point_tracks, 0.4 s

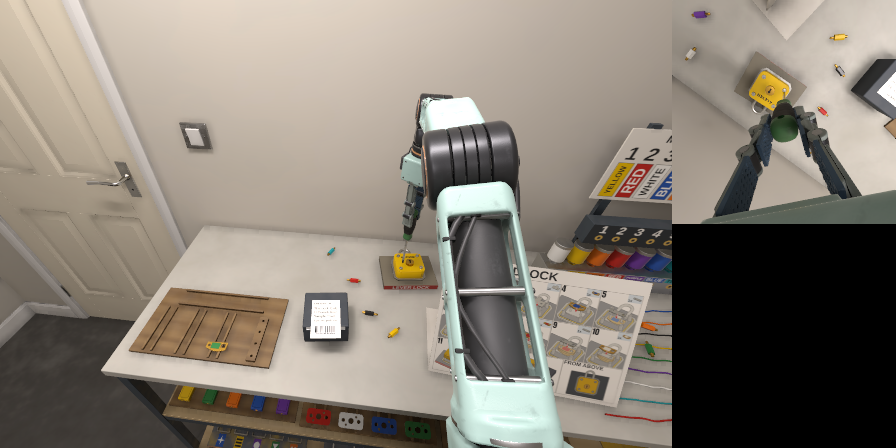R 205 -23 821, 0 77 64, -64 49 -59, 31. Base. Camera 773, 0 -77 -63
0: (419.2, 175.7, 0.744)
1: (415.7, 210.0, 0.836)
2: (406.4, 218.9, 0.806)
base: (0.000, 0.000, 0.000)

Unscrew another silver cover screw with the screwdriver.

0: (419.1, 176.4, 0.744)
1: (412.9, 213.2, 0.827)
2: (409.0, 216.7, 0.815)
